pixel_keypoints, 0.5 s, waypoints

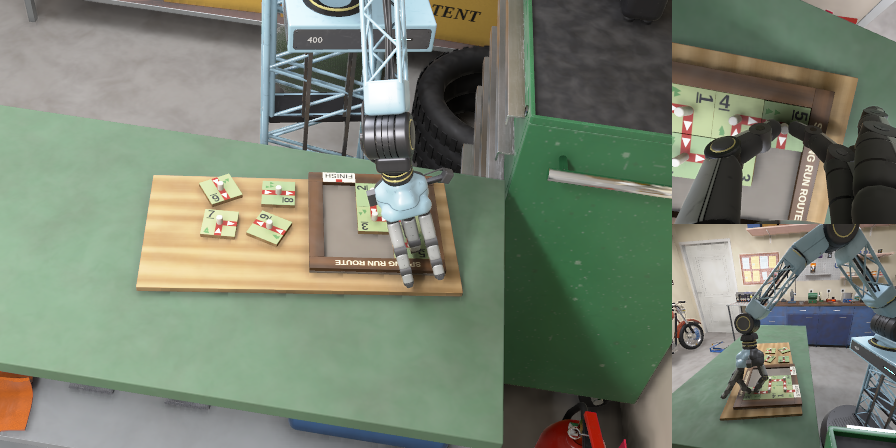R 151 25 1728, 21 65 73, 16 71 -68, 8, tips 0 -16 176, 30 108 170, 0 16 178, -30 106 171. Base. Camera 1320, 7 -68 -73

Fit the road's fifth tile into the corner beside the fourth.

R565455499572506500576525498t500499500i500502499m500501500r500501499 B500500500
